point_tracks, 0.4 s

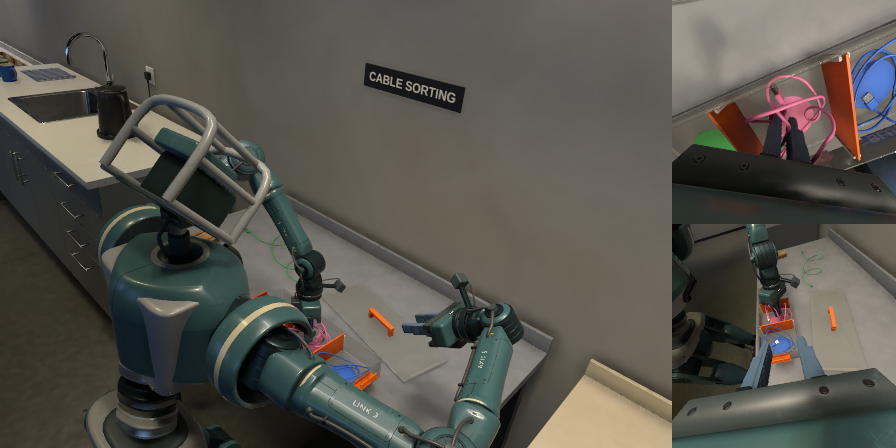R 166 210 1042, -63 14 77, 71 -30 64, 35. L -73 294 1299, -4 92 38, 18 38 -91, 8. Base. Camera 917, 7 -88 -48
0: (460.4, 323.2, 0.950)
1: (405.7, 328.0, 1.025)
2: (421.6, 316.8, 1.060)
10: (308.2, 294.9, 1.253)
11: (307.9, 337.6, 1.286)
12: (306.5, 331.4, 1.312)
base: (0.000, 0.000, 0.000)

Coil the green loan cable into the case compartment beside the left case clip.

0: (460.3, 323.2, 0.950)
1: (405.6, 328.0, 1.025)
2: (421.5, 316.8, 1.060)
10: (310.0, 273.3, 1.226)
11: (309.7, 317.6, 1.259)
12: (308.2, 311.4, 1.285)
